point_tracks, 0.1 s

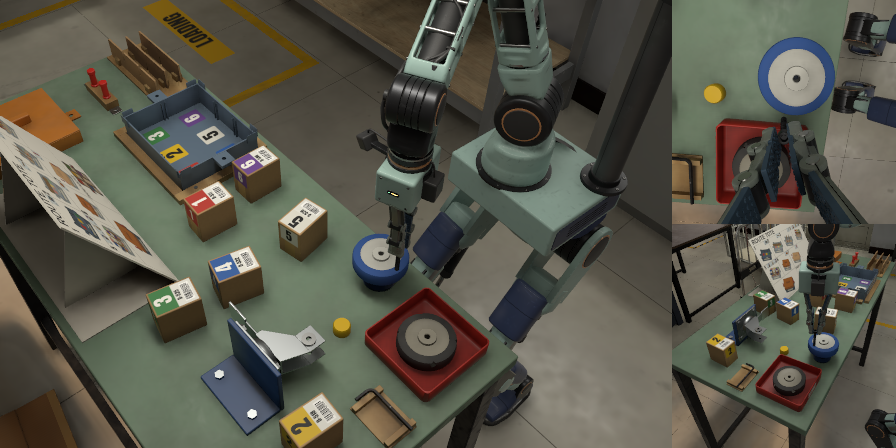R 103 27 1133, -1 66 75, 49 -65 58, 11. Base. Camera 1025, 1 -66 -75
0: (405.0, 187.8, 1.043)
1: (394.7, 246.4, 1.124)
2: (403.0, 233.8, 1.141)
base: (0.000, 0.000, 0.000)

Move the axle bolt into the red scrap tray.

0: (423.4, 214.3, 1.013)
1: (414.3, 270.7, 1.097)
2: (416.8, 261.0, 1.109)
